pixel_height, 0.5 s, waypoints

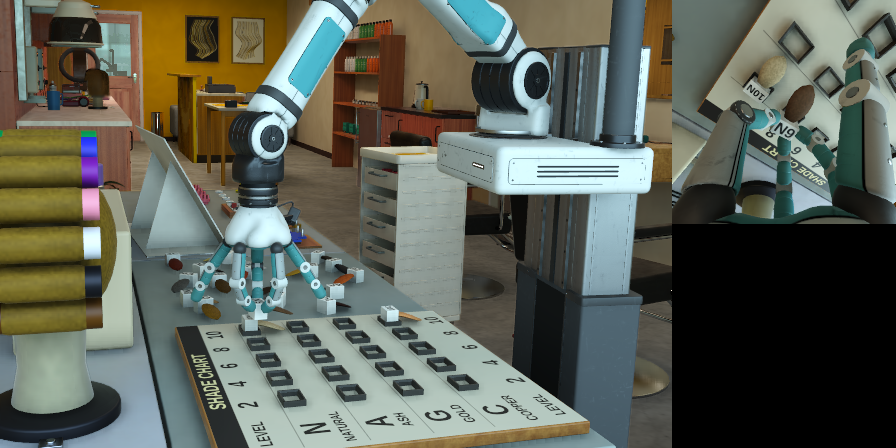R -112 349 1232, 0 100 1, 11 1 -99, 25, tips 0 -20 145, 99 -32 141, 13 18 146, -11 15 145, -94 -30 144. Base. Camera 433, 0 18 98, 100 -2 0

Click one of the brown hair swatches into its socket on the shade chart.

R264329065499513500485t500522486i494502503m487480485r510487490l504501501 B500500500
